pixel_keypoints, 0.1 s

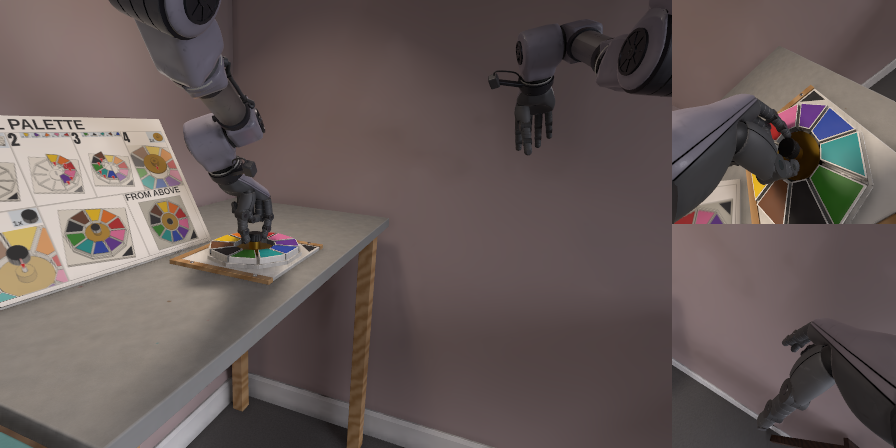R 430 -174 921, 12 97 23, 33 -26 91, 96, tips 15 -12 123, 26 105 124, 5 106 125, -16 106 122, -40 102 103. L -169 21 837, -4 97 24, -44 20 -87, 20, tips 15 -22 124, 23 -70 125, 5 -44 74, -11 -40 66, -27 -38 59. Base. Camera 286, 5 -97 -25

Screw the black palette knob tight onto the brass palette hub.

R687303500 L417427498415518493420510505t500500500i500500500m500500500r500500500l500500500
